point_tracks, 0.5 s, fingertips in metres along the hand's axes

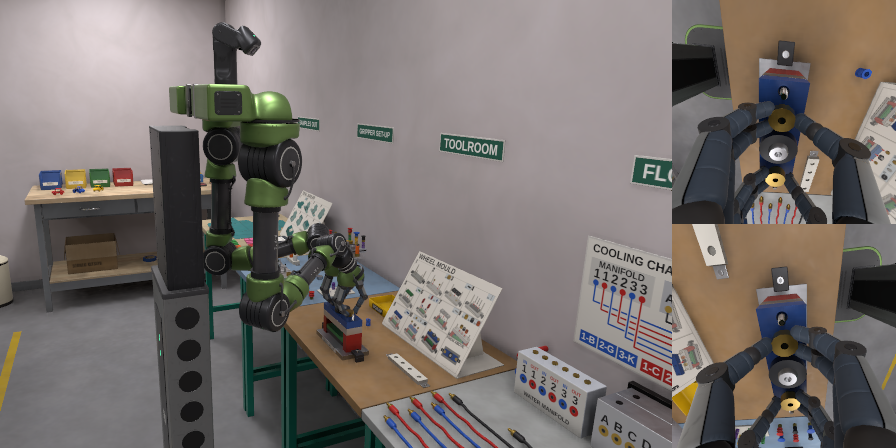R 45 279 1674, -2 97 24, -91 8 -42, 20, tips 0 -20 144, 12 16 146, -12 18 146. L 3 256 1767, -2 97 23, 91 -8 42, 20, tips 0 19 144, 12 -18 146, -12 -19 146. Base. Camera 1660, 2 -97 -24
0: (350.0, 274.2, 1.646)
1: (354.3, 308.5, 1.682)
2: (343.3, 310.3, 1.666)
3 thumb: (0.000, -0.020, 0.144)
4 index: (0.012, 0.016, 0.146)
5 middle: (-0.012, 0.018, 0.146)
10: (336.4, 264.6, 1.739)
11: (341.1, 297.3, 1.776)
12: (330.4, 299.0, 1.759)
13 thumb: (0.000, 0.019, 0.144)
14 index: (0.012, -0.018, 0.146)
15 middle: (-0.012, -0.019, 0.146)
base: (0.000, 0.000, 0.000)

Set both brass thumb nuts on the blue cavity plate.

0: (349.9, 275.0, 1.646)
1: (352.4, 309.6, 1.680)
2: (345.2, 310.8, 1.670)
3 thumb: (0.000, -0.020, 0.145)
4 index: (0.012, 0.014, 0.146)
5 middle: (-0.012, 0.017, 0.146)
10: (336.2, 265.4, 1.739)
11: (339.1, 298.4, 1.773)
12: (332.1, 299.5, 1.762)
13 thumb: (0.000, 0.020, 0.144)
14 index: (0.012, -0.017, 0.146)
15 middle: (-0.012, -0.018, 0.146)
